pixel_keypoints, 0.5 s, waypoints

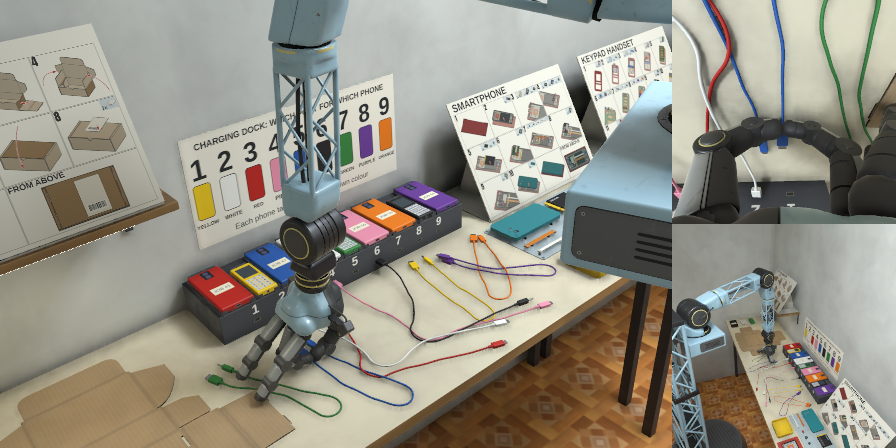R -47 249 1252, -3 85 53, -79 30 -53, 0, tips 0 -13 158, 30 124 157, 0 7 160, -30 125 157. Base. Camera 822, -8 -87 -48

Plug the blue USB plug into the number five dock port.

R474618496477692496468698496t500511494i500488510m500482488r500486511 B500500500
